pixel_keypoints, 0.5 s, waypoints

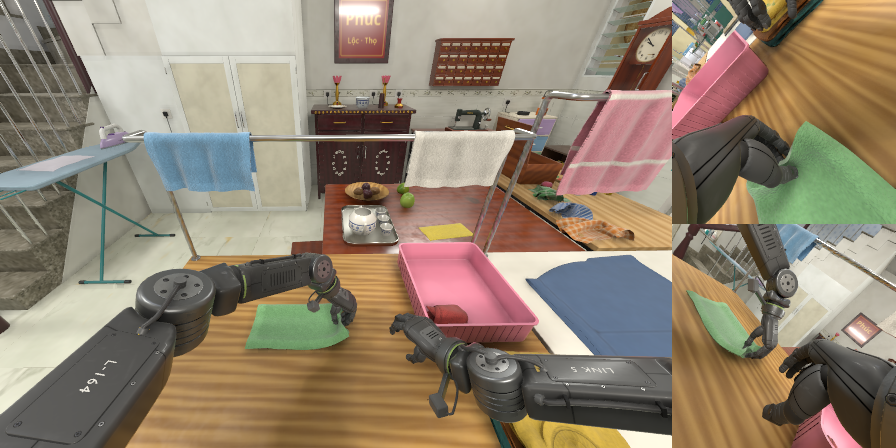R 144 259 532, -20 58 79, -43 -78 46, 45, tips 12 11 105, 18 68 106, 4 68 105, -11 68 102, -23 69 92. L 12 270 677, -18 84 52, -98 -13 -13, 7, tips 12 -28 105, 18 -49 105, 3 -47 106, -11 -48 103, -23 -50 92. Base. Head 0 32. Camera 1384, 0 -85 -53

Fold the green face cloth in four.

R592656501574701498557652504t500500500i500500500m500500500r500501500l500500500 L510599501500644502506644500t501498499i500510499m500509499r501509499l500510500 B500500500 E500500
